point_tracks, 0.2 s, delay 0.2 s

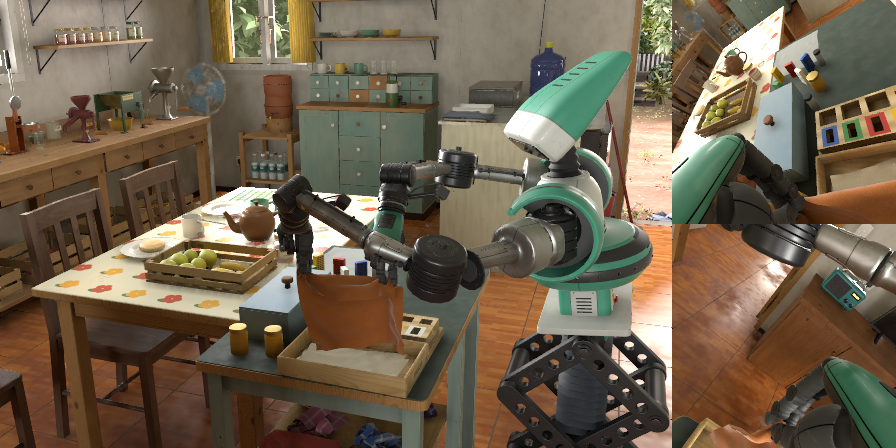R 114 112 1467, 2 95 30, -35 29 -89, 0, tips 14 44 124, 25 52 126, 5 57 124, -10 43 56, -22 42 51. L -69 96 1535, 3 96 29, 5 29 -96, 0, tips 14 -40 122, 24 -44 123, 5 -52 124, -10 -43 56, -22 -42 51. Base. Camera 1594, -2 -96 -29
0: (389.9, 222.1, 1.430)
1: (390.8, 275.1, 1.475)
2: (388.1, 278.5, 1.458)
3: (0.014, 0.044, 0.124)
4: (0.025, 0.052, 0.126)
5: (0.005, 0.057, 0.124)
6: (-0.010, 0.043, 0.056)
7: (-0.022, 0.042, 0.051)
10: (300.9, 214.0, 1.500)
11: (303.4, 268.3, 1.526)
12: (303.3, 265.1, 1.545)
13: (0.014, -0.040, 0.122)
14: (0.024, -0.044, 0.123)
15: (0.005, -0.052, 0.124)
16: (-0.010, -0.043, 0.056)
17: (-0.022, -0.042, 0.051)
base: (0.000, 0.000, 0.000)

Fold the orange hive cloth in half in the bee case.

0: (390.5, 232.4, 1.441)
1: (391.3, 284.8, 1.486)
2: (388.7, 288.3, 1.468)
3: (0.018, 0.067, 0.113)
4: (0.020, 0.038, 0.120)
5: (0.005, 0.048, 0.120)
7: (-0.021, 0.041, 0.051)
10: (302.1, 224.6, 1.511)
11: (304.5, 278.3, 1.537)
12: (304.7, 275.0, 1.556)
13: (0.017, -0.056, 0.116)
14: (0.020, -0.037, 0.120)
15: (0.005, -0.043, 0.120)
